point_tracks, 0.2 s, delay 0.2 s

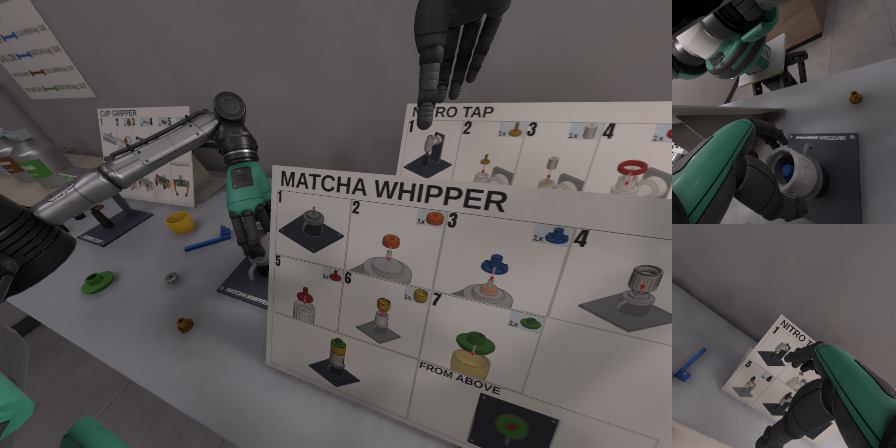R 113 -147 272, 9 76 64, 36 -62 69, 96, tips 15 -12 123, 21 106 124, 4 106 125, -13 107 122, -28 104 102. L -155 24 439, 9 76 64, -26 -60 75, 73, tips 16 -3 124, 24 -90 125, 6 -91 125, -10 -40 66, -22 -39 60. Base. Head 22 27. Camera 1203, -9 -76 -64
0: (452.7, -50.3, 0.195)
1: (424.3, 116.2, 0.232)
2: (431.5, 91.8, 0.312)
3: (0.015, -0.012, 0.123)
4: (0.021, 0.106, 0.124)
5: (0.004, 0.106, 0.125)
6: (-0.013, 0.107, 0.122)
7: (-0.028, 0.104, 0.102)
10: (231.7, 181.4, 0.362)
11: (255.9, 221.2, 0.473)
12: (255.4, 251.9, 0.404)
13: (0.016, -0.003, 0.124)
14: (0.024, -0.090, 0.125)
15: (0.006, -0.091, 0.125)
16: (-0.010, -0.040, 0.066)
17: (-0.022, -0.039, 0.060)
base: (0.000, 0.000, 0.000)
head: (0.383, 0.470)

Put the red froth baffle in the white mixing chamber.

0: (452.7, -50.4, 0.195)
1: (424.3, 116.2, 0.232)
2: (431.5, 91.8, 0.312)
10: (224.9, 163.9, 0.343)
11: (250.8, 209.9, 0.455)
12: (251.5, 239.7, 0.385)
13: (0.016, -0.002, 0.124)
16: (-0.010, -0.040, 0.065)
17: (-0.021, -0.039, 0.060)
